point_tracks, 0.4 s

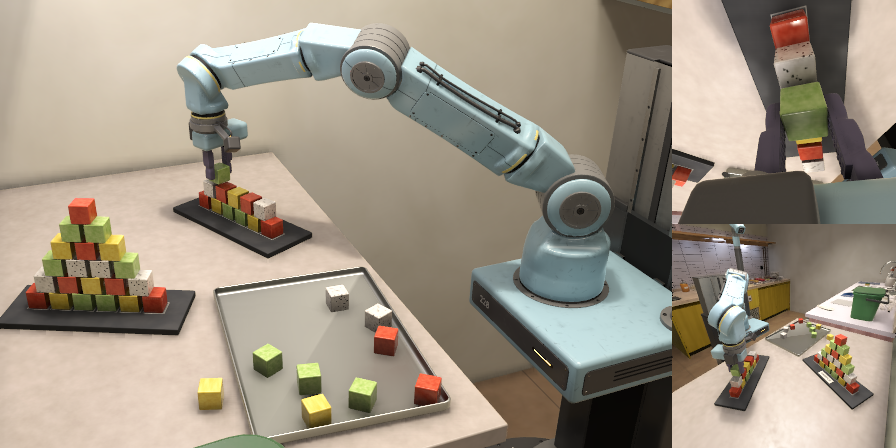R -236 -99 1457, 0 89 45, 68 -33 66, 30. Base. Camera 1543, 0 -89 -45
0: (207.0, 110.8, 1.404)
1: (201.2, 174.8, 1.441)
2: (221.7, 167.5, 1.474)
base: (0.000, 0.000, 0.000)

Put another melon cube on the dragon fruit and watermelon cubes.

0: (206.9, 114.1, 1.406)
1: (197.7, 179.1, 1.438)
2: (224.7, 169.3, 1.481)
